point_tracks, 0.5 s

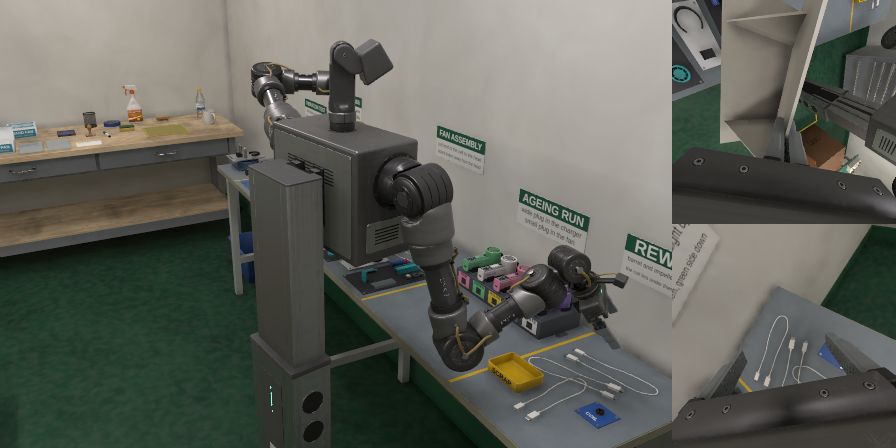R 657 241 1444, 62 73 30, -29 57 -77, 110. L 9 -188 1995, -3 99 -13, -6 -14 -99, 3. Base. Camera 1782, -1 -92 -38
0: (587.0, 289.6, 1.408)
1: (610.3, 306.3, 1.494)
2: (613.4, 344.5, 1.394)
10: (338.6, 130.3, 2.011)
11: (337.5, 165.0, 1.983)
12: (337.9, 166.6, 2.006)
base: (0.000, 0.000, 0.000)

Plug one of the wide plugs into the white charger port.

0: (580.5, 300.0, 1.427)
1: (600.4, 316.0, 1.519)
2: (600.1, 355.3, 1.423)
10: (338.6, 130.0, 2.010)
11: (337.6, 164.7, 1.984)
12: (337.9, 166.2, 2.004)
